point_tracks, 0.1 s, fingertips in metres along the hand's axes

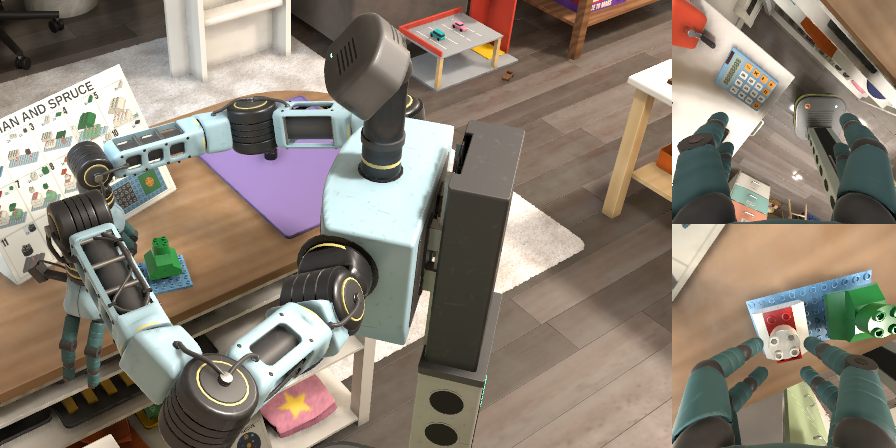R -430 68 1706, -1 77 64, 99 -8 11, 41, tips 18 -29 131, 19 28 131, -19 26 130, -19 -26 130. L -330 167 1276, -3 78 63, 27 -60 75, 112, tips 19 66 131, 19 -66 131, -19 -66 131, -19 66 131. Base. Camera 1231, 3 -78 -63
0: (98.5, 209.7, 1.630)
1: (92.2, 260.3, 1.703)
2: (124.9, 257.7, 1.710)
3 thumb: (0.018, -0.029, 0.131)
4 index: (0.019, 0.028, 0.131)
5 middle: (-0.019, 0.026, 0.130)
6 ring: (-0.019, -0.026, 0.130)
10: (90.7, 278.4, 1.201)
11: (123.4, 309.4, 1.326)
12: (79.8, 374.3, 1.227)
13 thumb: (0.019, 0.066, 0.131)
14 index: (0.019, -0.066, 0.131)
15 middle: (-0.019, -0.066, 0.131)
16 ring: (-0.019, 0.066, 0.131)
base: (0.000, 0.000, 0.000)

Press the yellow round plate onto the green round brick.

0: (98.3, 208.3, 1.628)
1: (92.2, 259.0, 1.701)
2: (124.6, 256.4, 1.708)
3 thumb: (0.018, -0.028, 0.130)
5 middle: (-0.019, 0.028, 0.131)
6 ring: (-0.019, -0.028, 0.131)
10: (90.6, 278.3, 1.201)
11: (123.3, 309.5, 1.326)
12: (79.7, 374.3, 1.227)
